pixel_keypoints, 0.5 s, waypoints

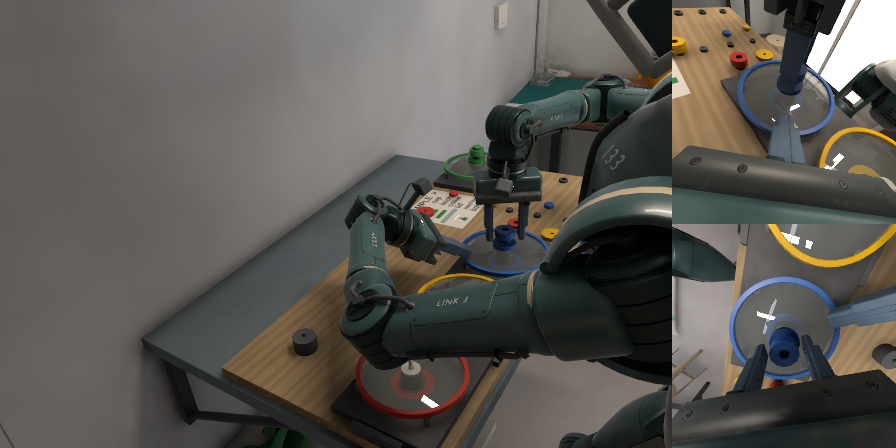R 313 16 1011, 12 87 48, -99 5 15, 46. L 239 50 1016, 90 30 33, 16 47 -87, 0. Base. Camera 1478, -12 -87 -48

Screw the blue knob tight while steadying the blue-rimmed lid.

R669423500672499528661524472 L573517504628550505624542505 B500500500
